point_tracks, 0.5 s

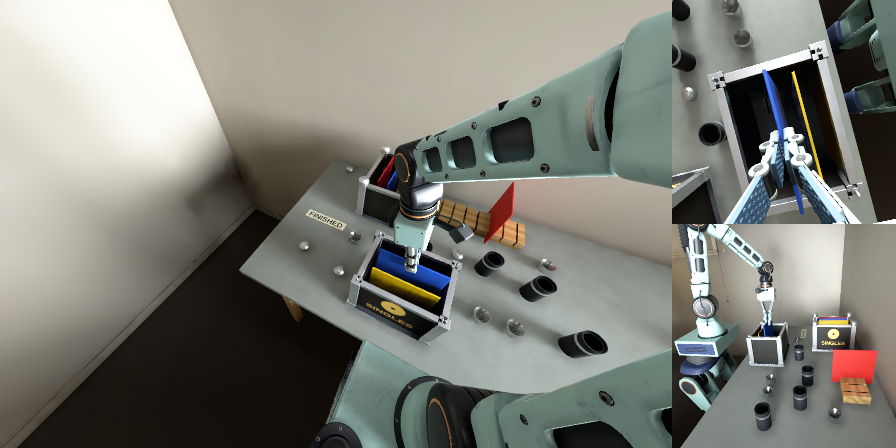R 182 95 537, 19 68 71, -47 70 -54, 3. Base. Head 28 52. Camera 698, 0 -62 -79
0: (414.5, 229.9, 0.451)
1: (412.5, 258.8, 0.543)
2: (409.8, 266.4, 0.530)
base: (0.000, 0.000, 0.000)
head: (0.489, 0.908)

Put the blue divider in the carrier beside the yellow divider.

0: (413.7, 231.0, 0.454)
1: (411.6, 260.1, 0.545)
2: (409.2, 266.7, 0.535)
